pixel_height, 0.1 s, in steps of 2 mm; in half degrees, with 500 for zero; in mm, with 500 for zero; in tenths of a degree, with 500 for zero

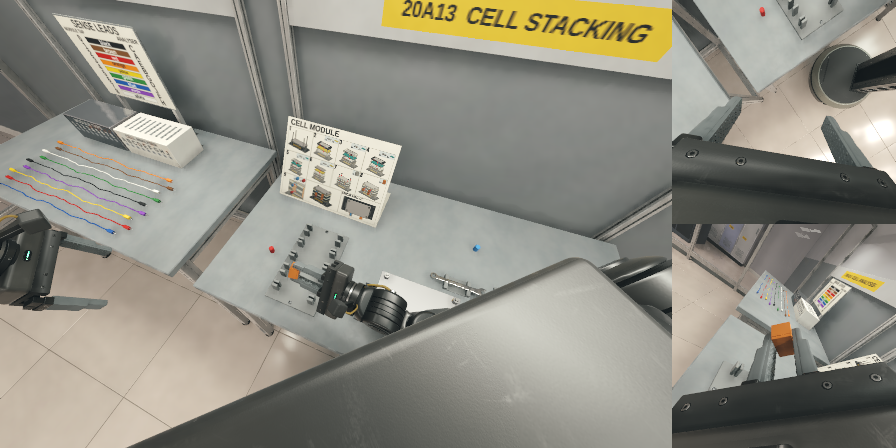R -87 514 237, -89 7 45, 23 -79 57, 21. L -445 428 190, 32 92 22, 36 9 -93, 100. Base. Camera 1600, 0 81 59, 100 0 0

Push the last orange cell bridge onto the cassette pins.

R300274546481520516479 L098275586 B500500500
